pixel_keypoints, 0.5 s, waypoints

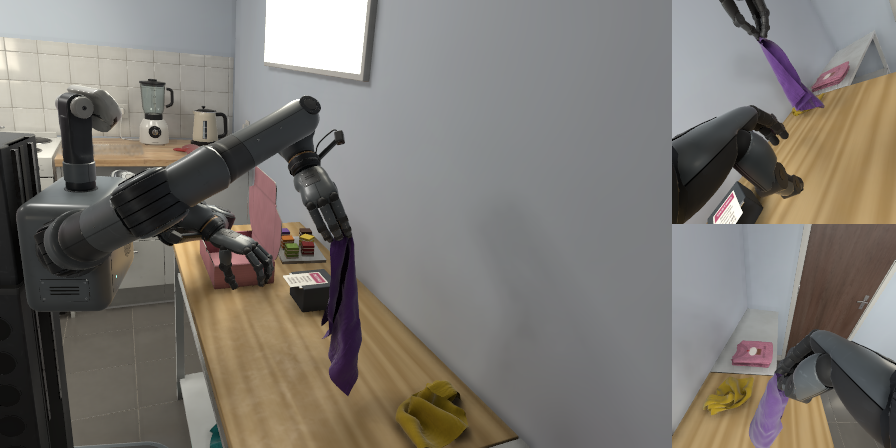R 13 12 932, 40 87 30, 9 29 -95, 0, tips 17 45 121, 24 56 125, 6 55 124, -13 49 121. L -209 136 1135, 25 95 21, -93 17 33, 61, tips 17 -8 124, 27 -85 124, 6 -87 125, -16 -86 121. Base. Camera 1478, 9 -94 -32

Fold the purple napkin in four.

R480425499505505498506509498t505523488i498481492m500492496r500500500 L396514497398588496424582497t500499500i500501500m500502500r500501500
